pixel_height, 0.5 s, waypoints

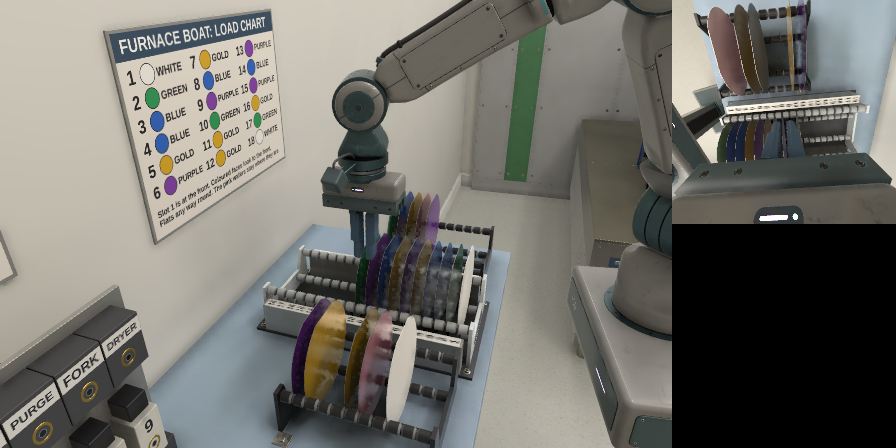R 26 365 652, 0 100 1, -92 -1 39, 8. Base. Camera 572, -2 44 90, 100 5 0

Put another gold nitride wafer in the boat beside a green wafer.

R361303185499500499501 B500500500
